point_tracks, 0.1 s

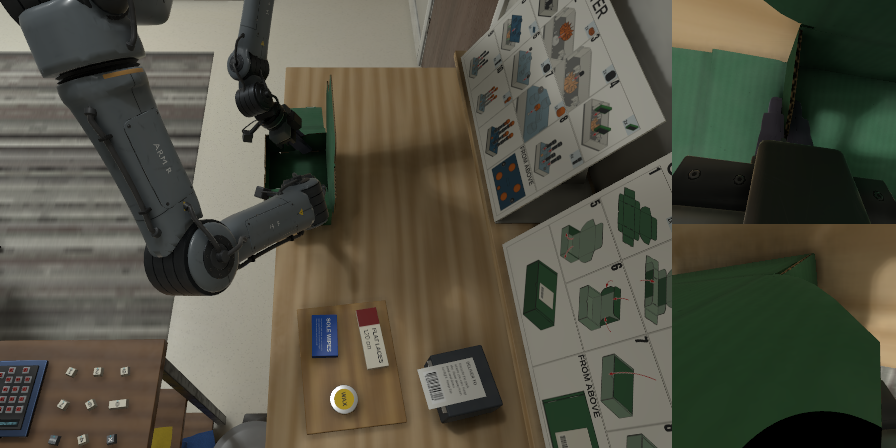R -74 -41 1170, -3 8 100, 3 100 -8, 54. L -82 -206 1314, 53 41 74, 4 86 -51, 7. Base. Camera 1831, 1 -51 -86
0: (302.2, 199.2, 1.051)
1: (303.4, 190.3, 1.173)
2: (304.2, 221.3, 1.167)
10: (276.2, 120.0, 1.225)
11: (304.1, 149.5, 1.308)
12: (304.0, 141.7, 1.321)
base: (0.000, 0.000, 0.000)

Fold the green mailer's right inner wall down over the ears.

0: (300.8, 190.5, 1.070)
1: (302.8, 198.5, 1.193)
2: (303.3, 220.8, 1.175)
10: (275.7, 121.5, 1.231)
11: (303.7, 150.0, 1.314)
12: (303.7, 144.1, 1.324)
